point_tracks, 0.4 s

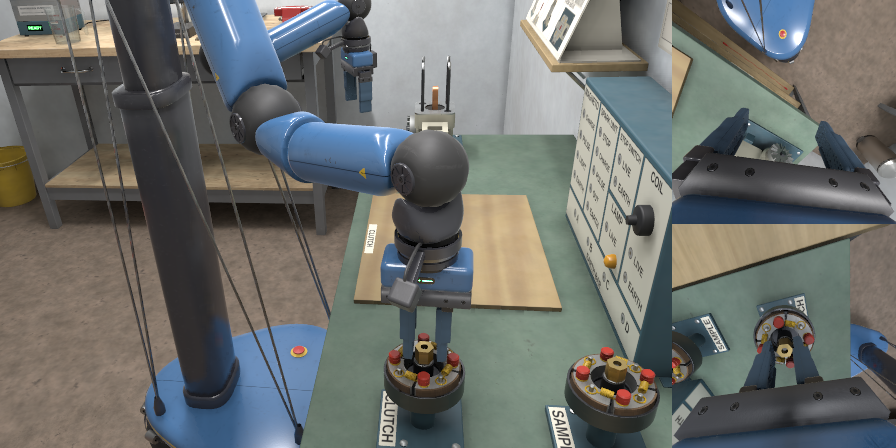R 104 140 691, 5 87 49, -98 -5 20, 27. L 54 -299 1444, 5 87 49, -30 -45 84, 94. Base. Camera 593, -5 -87 -48
0: (426.5, 256.6, 0.633)
1: (444.9, 345.7, 0.686)
2: (404.0, 342.1, 0.695)
10: (355.3, 49.8, 1.386)
11: (349.5, 93.7, 1.492)
12: (365.2, 106.6, 1.396)
base: (0.000, 0.000, 0.000)

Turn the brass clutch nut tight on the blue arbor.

0: (426.2, 256.4, 0.633)
1: (436.8, 344.9, 0.688)
2: (411.6, 342.6, 0.694)
10: (355.3, 49.9, 1.386)
11: (349.5, 93.7, 1.492)
12: (365.2, 106.7, 1.396)
